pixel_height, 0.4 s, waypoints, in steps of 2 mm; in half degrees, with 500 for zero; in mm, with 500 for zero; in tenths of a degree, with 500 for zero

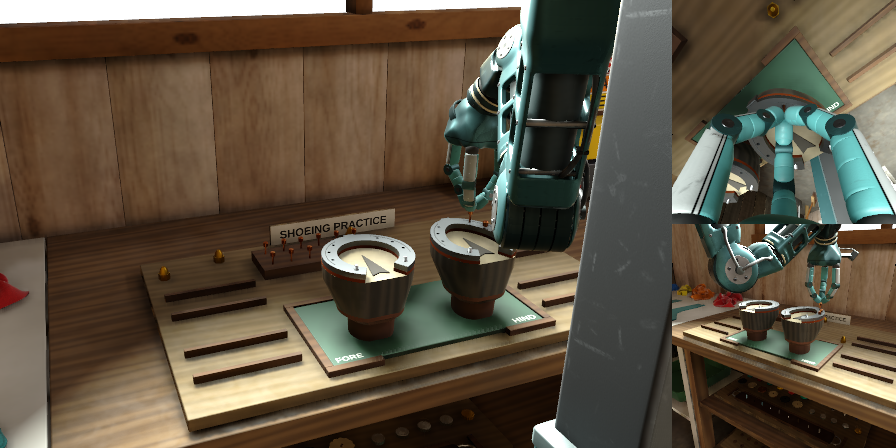R 213 368 993, 0 100 0, 65 0 -76, 2, tips 0 -9 152, 9 5 152, -7 4 152. Base. Camera 1417, 0 38 92, 100 0 0

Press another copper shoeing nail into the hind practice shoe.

R470208517500500500498t500506498i494496498m506496497 B500500500
